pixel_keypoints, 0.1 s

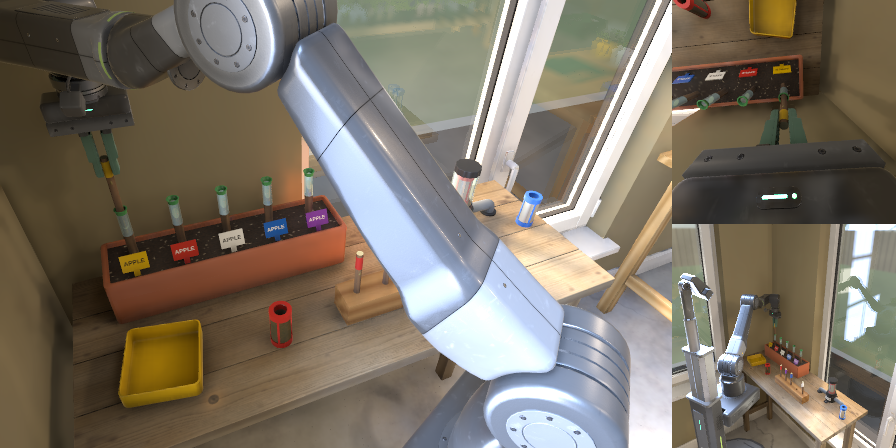R -360 -90 726, -4 78 63, -91 22 -34, 12. Base. Camera 684, 4 -77 -63

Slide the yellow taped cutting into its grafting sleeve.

R250310504281415503262419505 B500500500
